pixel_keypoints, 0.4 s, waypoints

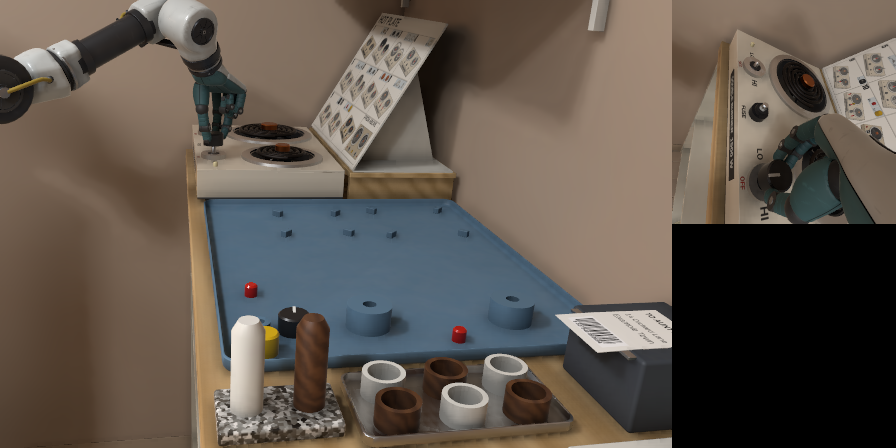R -223 -167 1275, -5 94 32, 32 -29 90, 29, tips 16 24 124, 24 68 125, 7 67 126, -11 42 56, -22 42 51. Base. Camera 369, 6 -95 -32

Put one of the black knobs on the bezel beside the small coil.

R376271503373372508382367498t501513497i499492498m500493498r500500500l500500500 B500500500
